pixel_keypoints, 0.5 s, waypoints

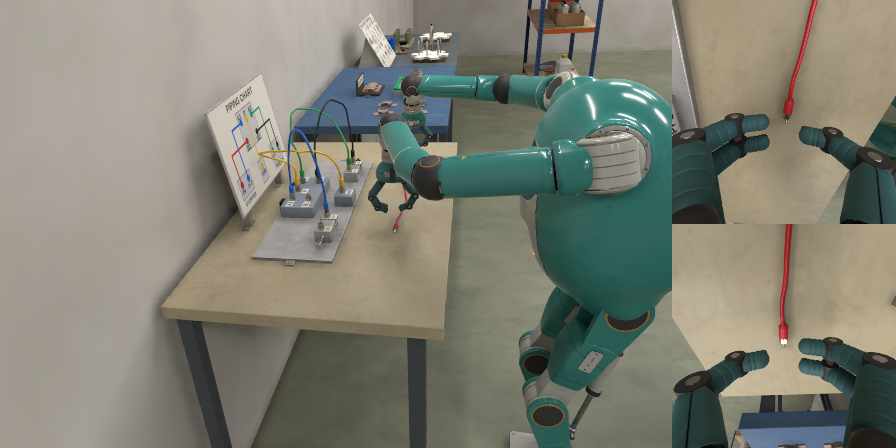R 271 -272 1928, 11 75 65, -98 -3 19, 28, tips 0 -23 129, 12 22 130, -12 22 131. L 157 -36 1500, 5 90 42, 99 0 -12, 28, tips 0 23 129, 12 -22 131, -12 -22 130. Base. Camera 1604, -8 -88 -48

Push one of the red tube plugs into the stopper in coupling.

R575339500584384499567384500t500500500i500500500m500501500 L557417514565482502550482503t500500500i500499499m500500500 B500500500
